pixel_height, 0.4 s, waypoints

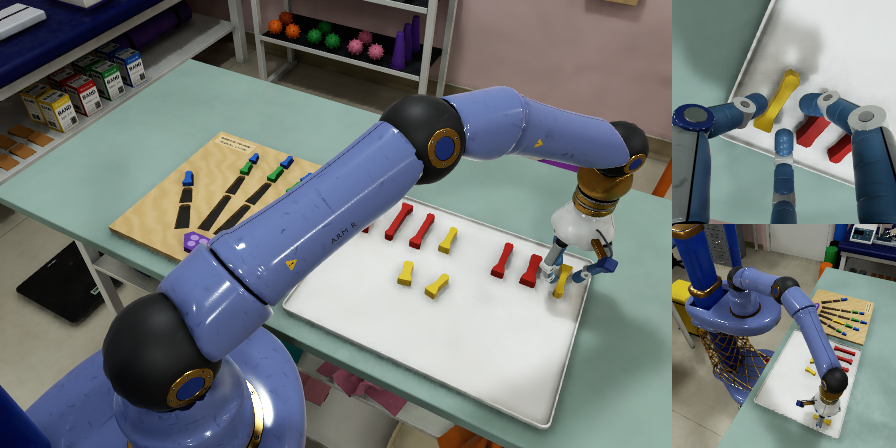R 376 698 589, -1 100 0, -88 0 48, 31, tips 0 -24 146, 20 12 147, -20 12 147. Base. Camera 741, 0 71 71, 100 1 0

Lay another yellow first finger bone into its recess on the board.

R558276023500500500501t500500500i500500500m500500500 B500500500
